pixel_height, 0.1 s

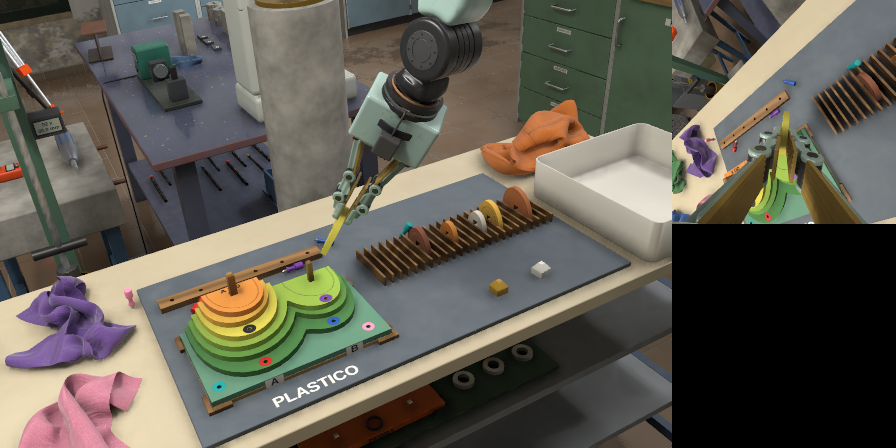R -30 570 990, -44 86 25, 85 49 -20, 9. Camera 751, -5 52 85, 100 9 0

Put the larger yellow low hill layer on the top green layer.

R342206189506514512491
